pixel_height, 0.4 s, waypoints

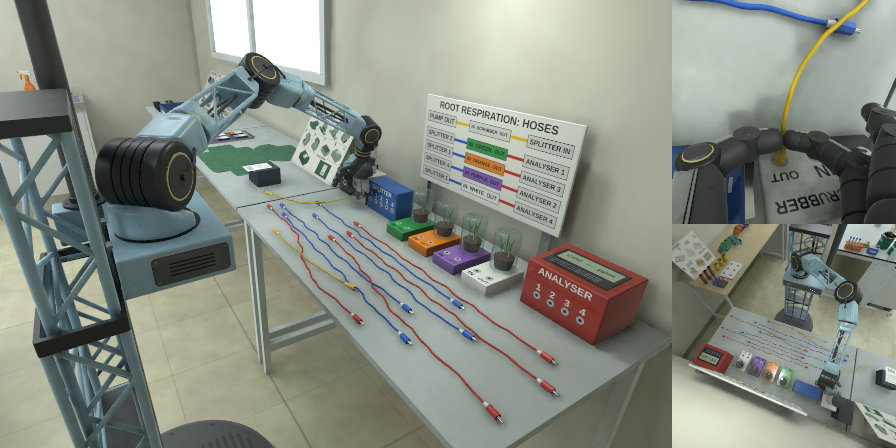R 73 612 1551, -13 96 24, -54 -27 80, 0, tips 0 -13 159, 30 95 177, 0 8 161, -30 94 176. Base. Camera 659, 0 43 90, 100 0 0

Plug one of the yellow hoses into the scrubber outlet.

R356192049501501500500t500512492i500500499m500481487 B500500500
